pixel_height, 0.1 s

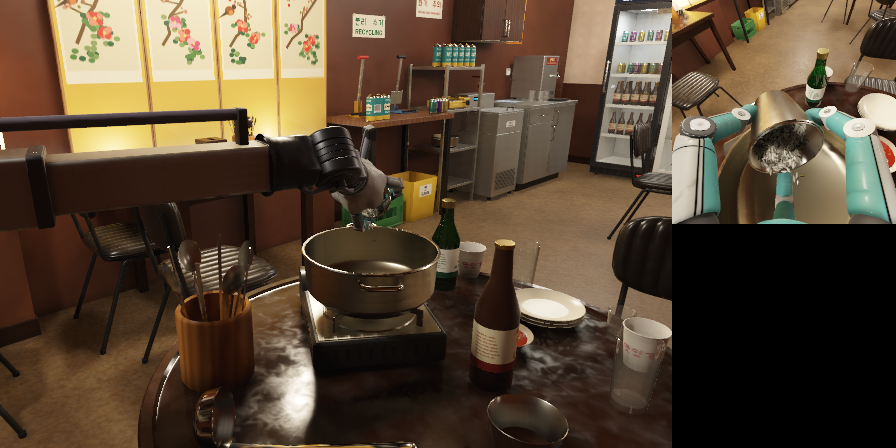R 70 251 916, 30 47 83, 68 50 -54, 54, tips 0 -40 146, 27 18 145, -28 17 145. Camera 513, 0 31 95, 100 0 0

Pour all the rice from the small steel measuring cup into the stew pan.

R372199263506502518485t500532487i468479481m533480480
